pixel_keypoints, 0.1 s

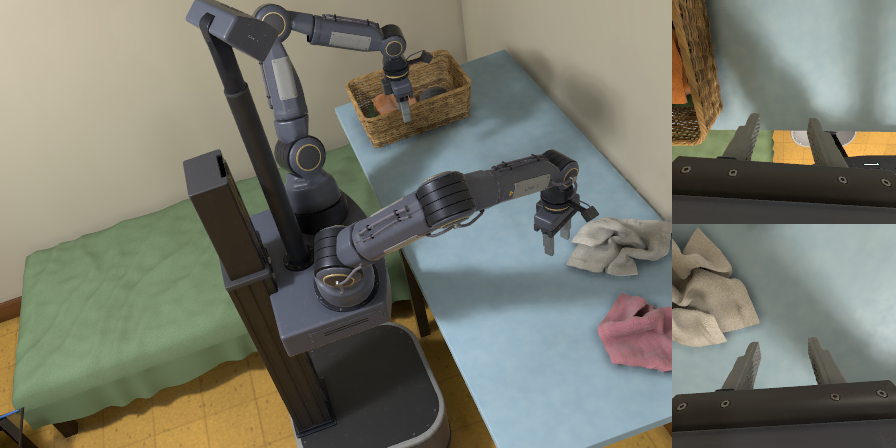R 513 42 1655, 22 70 68, -70 60 -39, 52. L 190 -313 1987, 21 70 69, 18 66 -73, 52. Base. Camera 2201, -22 -70 -68

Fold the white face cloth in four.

R722469507732511505712537509 L561287493574351493562332493 B500500500
